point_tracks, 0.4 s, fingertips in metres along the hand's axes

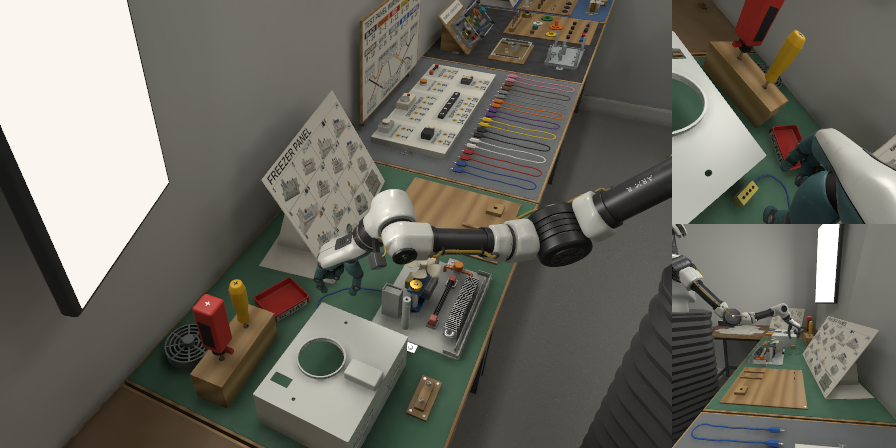R 5 133 1137, 3 77 64, -99 -7 13, 27, tips 15 18 124, 16 76 126, 6 44 75, -10 40 66, -21 39 60. Base. Camera 927, -3 -76 -64
0: (335.4, 244.3, 1.060)
1: (348.7, 288.8, 1.134)
2: (326.0, 286.8, 1.140)
3 thumb: (0.015, 0.018, 0.124)
4 index: (0.016, 0.076, 0.126)
5 middle: (0.006, 0.044, 0.075)
6 ring: (-0.010, 0.040, 0.066)
7 little: (-0.021, 0.039, 0.060)
base: (0.000, 0.000, 0.000)

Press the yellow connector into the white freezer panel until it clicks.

0: (336.0, 261.4, 1.067)
1: (348.3, 307.0, 1.136)
2: (327.4, 299.9, 1.152)
4 index: (0.015, 0.076, 0.126)
5 middle: (0.005, 0.044, 0.074)
7 little: (-0.020, 0.039, 0.060)
